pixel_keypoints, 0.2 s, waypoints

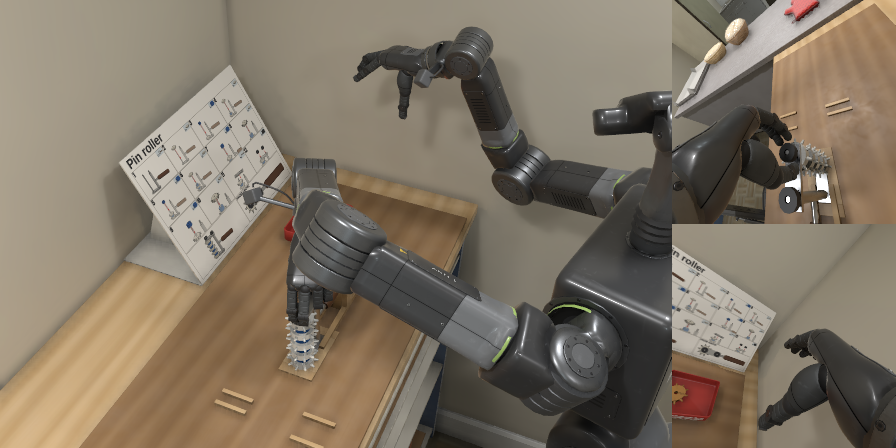R 89 -256 1509, -31 55 78, -72 -67 19, 96, tips 15 -12 123, 21 106 124, 4 106 125, -13 107 122, -28 104 102. L -59 141 1304, -1 77 64, 5 -64 77, 33, tips 15 -22 125, 24 -70 125, 7 -71 125, -10 -40 66, -21 -40 60. Base. Camera 1100, 1 -77 -64

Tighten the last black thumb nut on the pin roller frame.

R567240500565334500523278500t500500500i500500500r500500500 L463543499466608495463633503t500494500i500509500m500506500r500501499l501500500 B500500500
